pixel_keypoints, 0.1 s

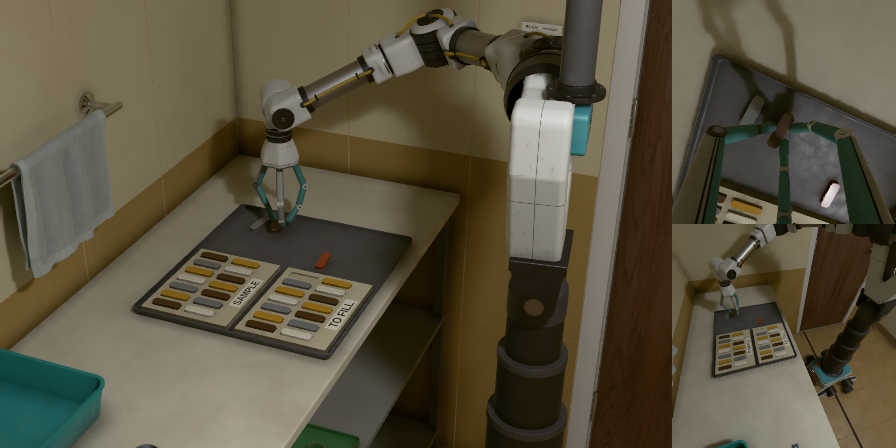R -122 -8 2404, 1 87 49, 87 23 -43, 21, tips 0 -20 199, 13 8 198, -13 8 198. Base. Camera 1188, -1 -88 -48

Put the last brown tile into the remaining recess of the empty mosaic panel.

R446420487443489487451494488t500505499i497496499m502495499 B500500500
